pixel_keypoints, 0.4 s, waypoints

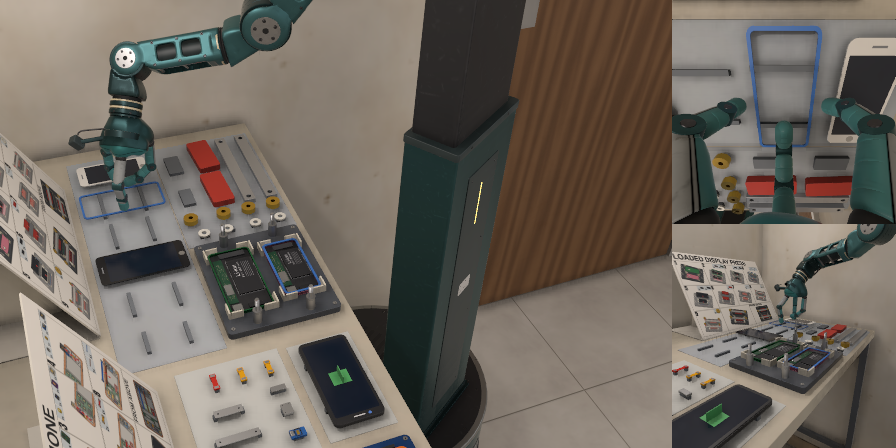R -394 -75 1643, -3 78 63, 14 -62 77, 67, tips 0 -58 152, 50 29 153, 10 -6 134. Base. Camera 1030, 3 -77 -63

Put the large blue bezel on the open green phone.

R293379509294473510308436507t500501500i500500500m500500500 B500500500
